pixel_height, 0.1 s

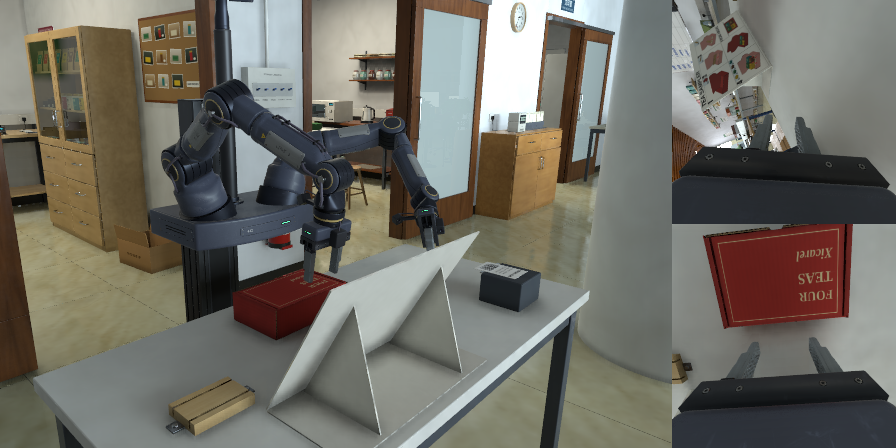R -29 401 1082, -12 99 11, 68 0 74, 70. L 261 433 1327, -4 46 -89, 25 86 44, 32. Base. Camera 538, 0 26 97, 100 -1 0

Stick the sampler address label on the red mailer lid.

R321271136500500500500 L449250100491490521500 B500500500
